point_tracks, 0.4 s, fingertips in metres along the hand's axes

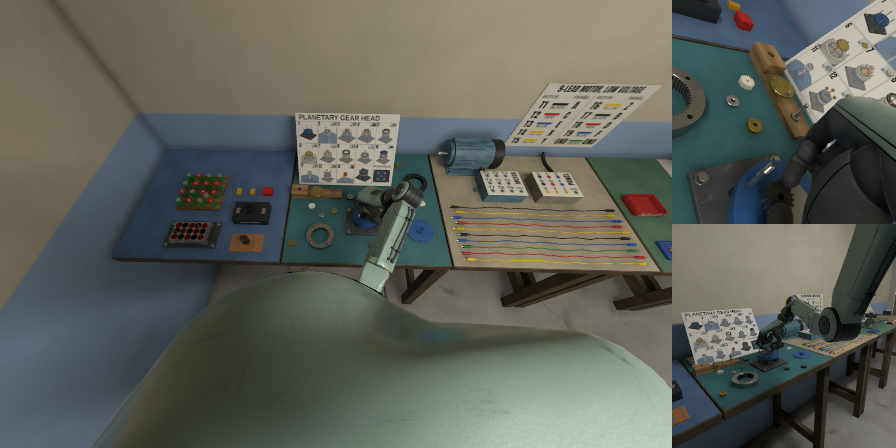R 113 -37 962, -2 51 86, -63 -67 38, 9, tips 22 36 129, 24 73 131, 8 54 76, -13 52 68. Base. Camera 1772, 0 -51 -86
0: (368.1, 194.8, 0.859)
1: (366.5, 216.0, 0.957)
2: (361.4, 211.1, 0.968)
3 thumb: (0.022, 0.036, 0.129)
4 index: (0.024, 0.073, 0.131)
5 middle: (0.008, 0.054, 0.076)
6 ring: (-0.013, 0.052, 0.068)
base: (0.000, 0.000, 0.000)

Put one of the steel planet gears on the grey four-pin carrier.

0: (368.0, 195.5, 0.862)
1: (365.7, 215.7, 0.962)
2: (362.2, 212.3, 0.969)
3 thumb: (0.022, 0.041, 0.127)
4 index: (0.025, 0.068, 0.129)
5 middle: (0.008, 0.055, 0.076)
